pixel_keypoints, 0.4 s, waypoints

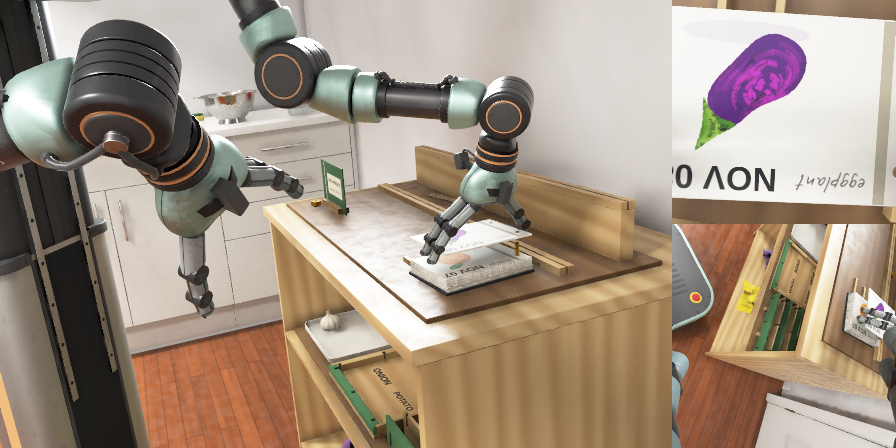R -91 18 617, 22 46 86, 51 -81 30, 126, tips 0 -75 146, 12 74 147, -12 74 147. L 223 33 976, -5 82 57, 91 -19 36, 126, tips 0 89 136, 12 -86 138, -12 -88 137. Base. Camera 390, -10 -96 -28

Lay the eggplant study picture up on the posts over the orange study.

R360432501 L653436500675519500599548500t500491505i500506503m500507504 B500500500
